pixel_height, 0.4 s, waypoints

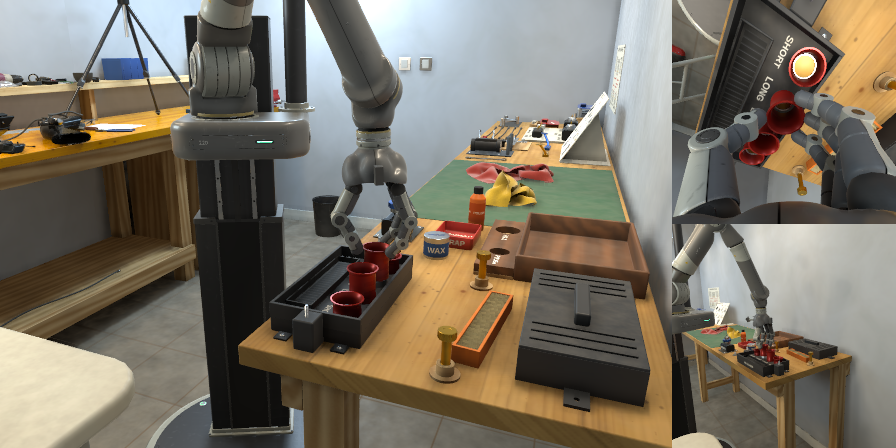R 71 329 921, 4 100 -1, 100 -4 7, 50, tips 0 -35 176, 30 22 177, 0 38 179, -30 23 177. Base. Camera 440, 0 30 95, 100 0 0

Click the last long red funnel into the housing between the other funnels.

R374247100499500499485t500510498i500499500m500489498r500498499 B500500500
